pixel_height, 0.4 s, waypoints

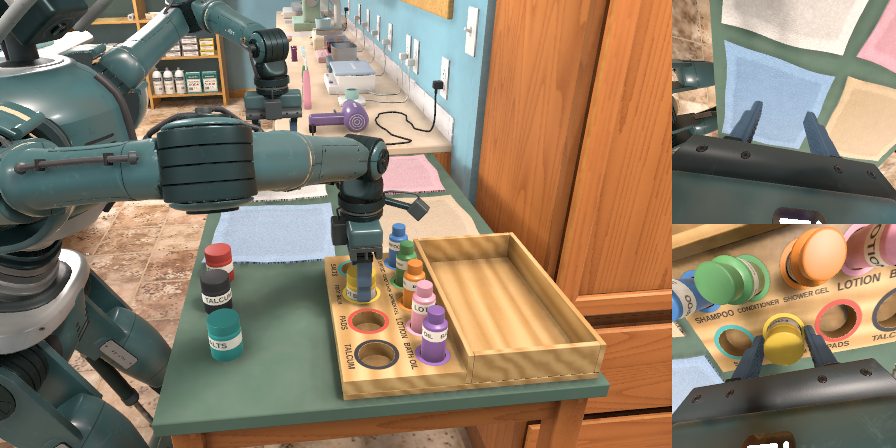R 30 469 722, 0 100 0, 10 0 -100, 55. L -130 368 1074, 0 100 0, 100 0 10, 58. Base. Camera 522, -1 45 89, 100 2 0

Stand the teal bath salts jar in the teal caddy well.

R354259098500500500503 B500500500
